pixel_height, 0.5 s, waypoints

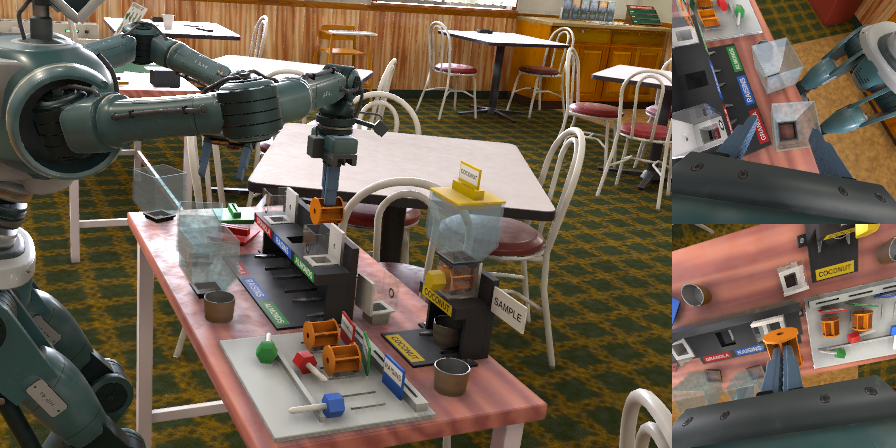R 22 429 1446, -1 100 -1, 39 0 -92, 2. L -206 469 1701, -11 79 -60, -98 0 18, 73. Base. Camera 667, 3 31 95, 100 -8 0

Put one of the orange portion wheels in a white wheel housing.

R325196231501500500498 L202183170486468501500 B500500500
